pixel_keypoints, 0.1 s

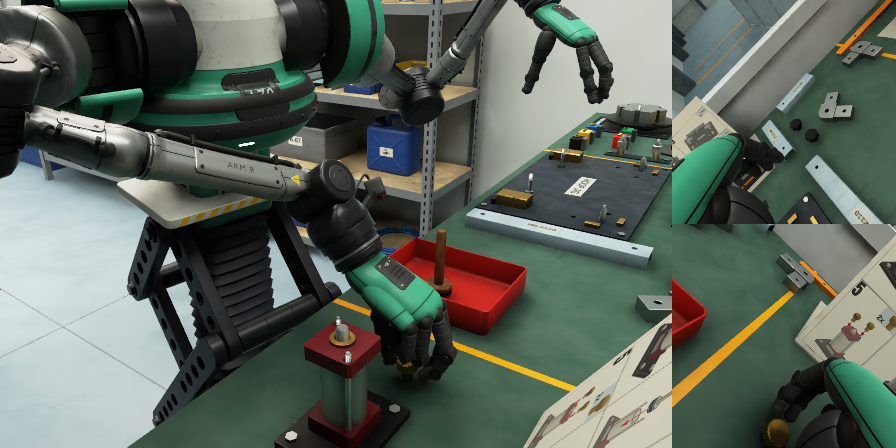R 84 158 653, 2 92 40, 87 18 -46, 31, tips 15 24 124, 24 69 125, 6 69 125, -10 40 66, -21 39 59. L 367 -217 925, 3 92 40, -66 -28 70, 96, tips 15 12 123, 21 -106 124, 4 -106 125, -12 -107 122, -28 -104 102. Base. Camera 435, -2 -92 -40

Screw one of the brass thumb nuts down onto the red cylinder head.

R575565500550691502594712499t500500500i500500500m500501500r500500500l500500500 L731184500 B500500500
